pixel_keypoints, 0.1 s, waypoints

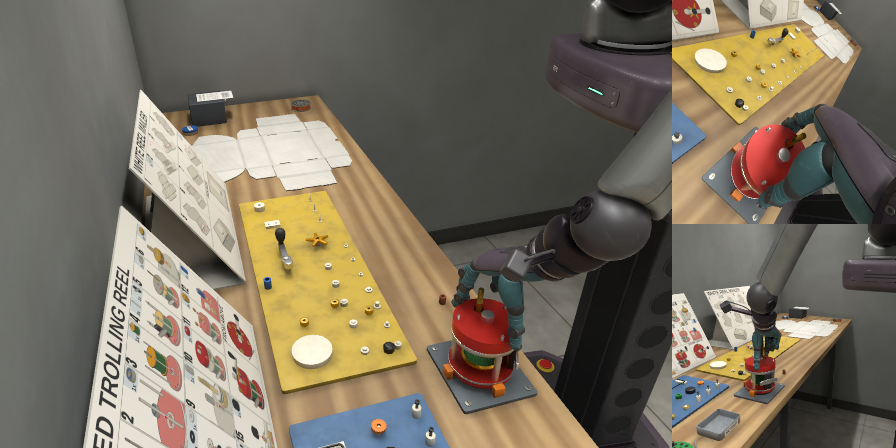R 213 132 740, -4 87 50, -51 -45 73, 89, tips 14 -6 125, 23 100 126, 7 98 125, -10 43 56, -22 41 51. Base. Camera 614, -3 -85 -53

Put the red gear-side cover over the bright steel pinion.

R667531501674669508626611493t500512502i500497501m500493501r500499500l500500500 B500500500
